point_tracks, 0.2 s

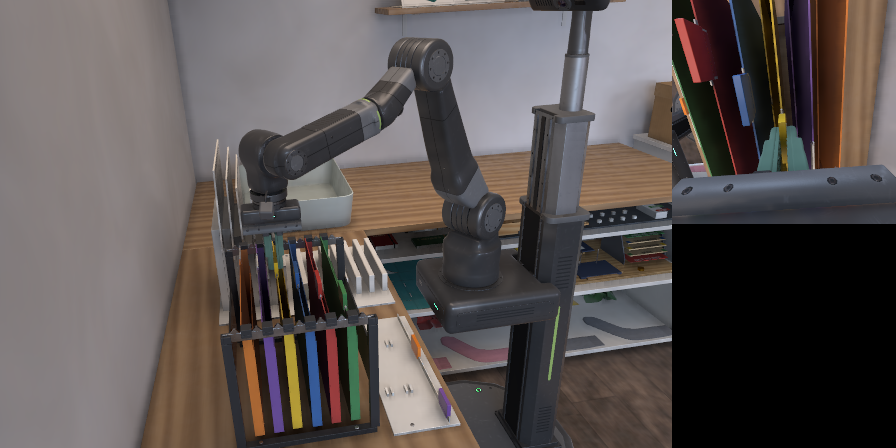R -120 75 1079, 4 92 40, -99 10 -13, 7. Base. Camera 766, -5 -92 -40
0: (268.9, 204.3, 1.031)
1: (281.2, 260.2, 1.080)
2: (267.7, 261.7, 1.077)
base: (0.000, 0.000, 0.000)

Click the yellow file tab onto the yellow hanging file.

0: (269.0, 204.9, 1.031)
1: (285.0, 260.3, 1.081)
2: (264.0, 262.6, 1.076)
